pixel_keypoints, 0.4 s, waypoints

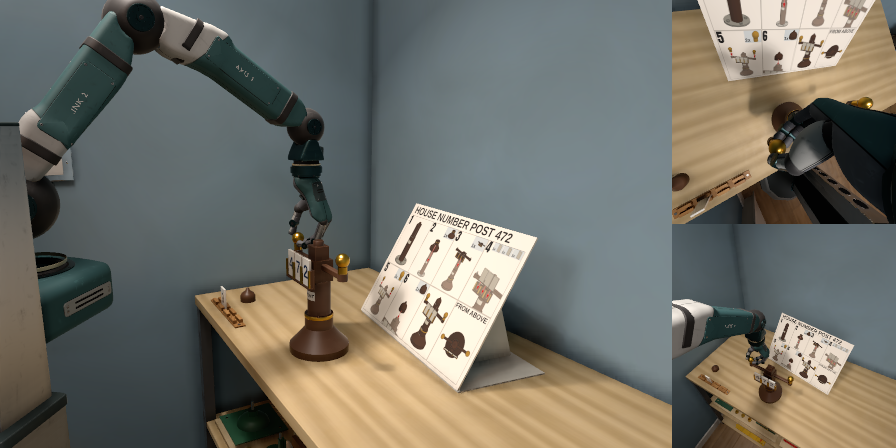R -79 27 1093, -49 72 49, 66 68 -33, 19, tips 15 28 124, 23 61 125, 6 61 125. Base. Camera 1278, 0 -98 -19

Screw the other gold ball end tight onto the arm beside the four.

R473459476460511500464523499t503511497i499493498m500495498 B500500500
